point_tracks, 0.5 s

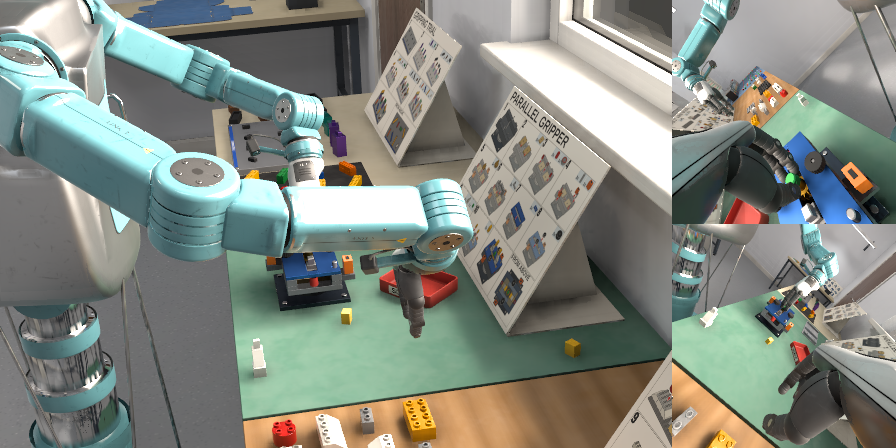R 101 126 1225, 6 90 42, -13 -41 90, 18, tips 15 24 124, 15 70 126, 6 43 74. L -49 30 1548, 8 92 38, -14 -37 92, 9, tips 14 -32 124, 26 -56 125, 6 -57 126. Base. Camera 773, -6 -90 -42
0: (408.2, 236.9, 1.174)
1: (413.5, 324.7, 1.208)
2: (407.6, 310.3, 1.242)
3: (0.015, 0.024, 0.124)
4: (0.015, 0.070, 0.126)
5: (0.006, 0.043, 0.074)
10: (299.3, 173.9, 1.502)
11: (305.3, 237.3, 1.561)
12: (307.3, 244.0, 1.534)
13: (0.014, -0.032, 0.124)
14: (0.026, -0.056, 0.125)
15: (0.006, -0.057, 0.126)
base: (0.000, 0.000, 0.000)

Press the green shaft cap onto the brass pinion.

0: (407.9, 237.1, 1.175)
1: (413.3, 324.9, 1.208)
2: (407.4, 310.5, 1.243)
3: (0.015, 0.023, 0.124)
5: (0.006, 0.044, 0.074)
10: (299.0, 173.4, 1.502)
11: (304.6, 235.4, 1.567)
12: (307.5, 245.1, 1.528)
13: (0.015, -0.028, 0.124)
14: (0.025, -0.065, 0.125)
15: (0.006, -0.065, 0.126)
